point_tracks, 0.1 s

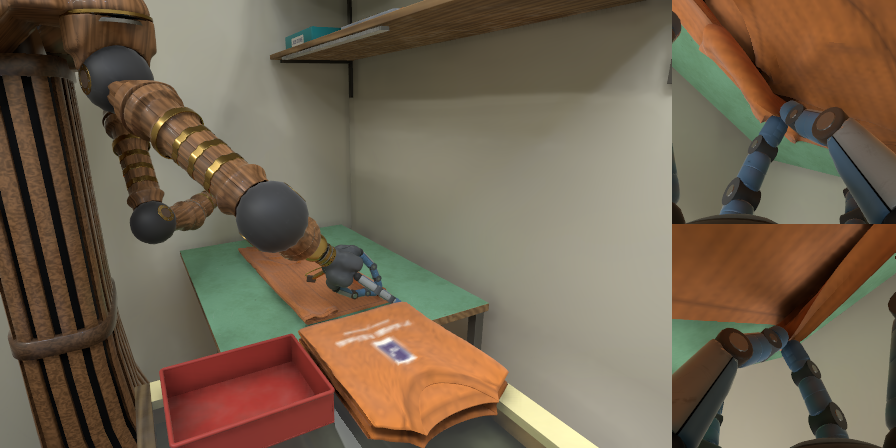R 107 181 1196, 70 52 49, 55 -83 8, 0, tips 0 -8 180, 126 0 173, 0 11 180, -115 0 177. L -197 43 1585, 58 67 47, -61 74 -29, 0, tips 0 9 181, 115 0 177, 0 -9 180, -123 0 175. Base. Camera 1377, -3 -96 -28
0: (343.6, 267.1, 1.137)
1: (371.1, 290.1, 1.195)
2: (375.0, 284.1, 1.197)
3: (0.000, -0.008, 0.180)
4: (0.126, 0.000, 0.173)
5: (0.000, 0.011, 0.180)
6: (-0.115, 0.000, 0.177)
10: (261.0, 212.8, 1.529)
11: (280.5, 236.6, 1.582)
12: (283.9, 232.6, 1.588)
13: (0.000, 0.009, 0.181)
14: (0.115, 0.000, 0.177)
15: (0.000, -0.009, 0.180)
16: (-0.123, 0.000, 0.175)
base: (0.000, 0.000, 0.000)

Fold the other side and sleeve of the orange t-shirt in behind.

0: (341.3, 270.6, 1.135)
1: (370.2, 291.7, 1.193)
2: (373.9, 285.6, 1.194)
3: (0.000, 0.010, 0.169)
4: (0.129, 0.000, 0.171)
5: (0.000, -0.016, 0.163)
10: (258.0, 216.6, 1.526)
11: (278.2, 239.7, 1.580)
12: (281.6, 235.6, 1.586)
13: (0.000, -0.012, 0.169)
15: (0.000, 0.017, 0.163)
16: (-0.129, 0.000, 0.170)
